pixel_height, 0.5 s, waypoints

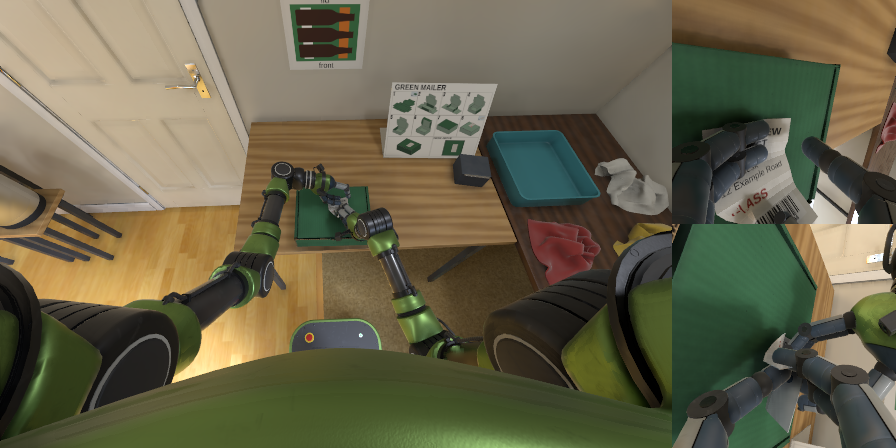R 27 762 428, -48 51 71, -30 -86 42, 0, tips 0 -3 142, 12 -1 144, -12 8 146. L 35 775 500, 63 78 2, 78 -63 2, 27, tips 0 24 145, 12 -21 147, -12 -21 147. Base. Camera 883, 1 89 45, 100 -2 0

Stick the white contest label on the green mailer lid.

R339212123500499502567t500455502i500546501m500527500 L341199096499501499523t500500500i500476503m500478502 B500500500
